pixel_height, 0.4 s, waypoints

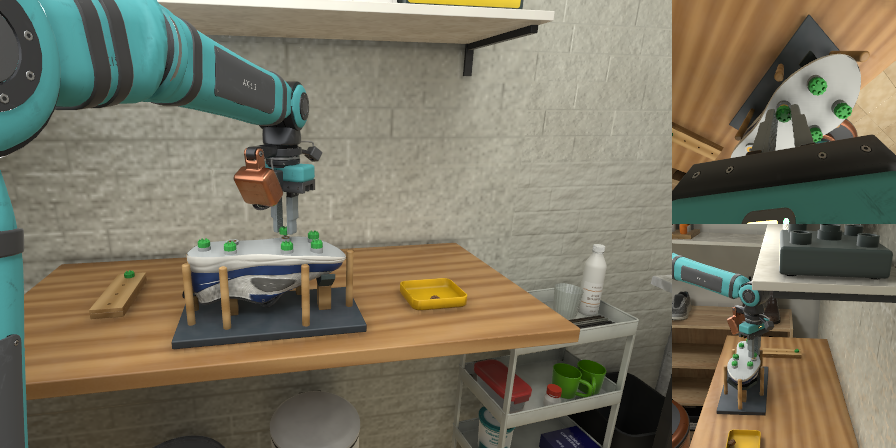R -97 223 768, 0 100 0, 89 0 -45, 20. Camera 398, 0 27 96, 100 -1 0

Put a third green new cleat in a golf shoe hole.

R284229168500558500480
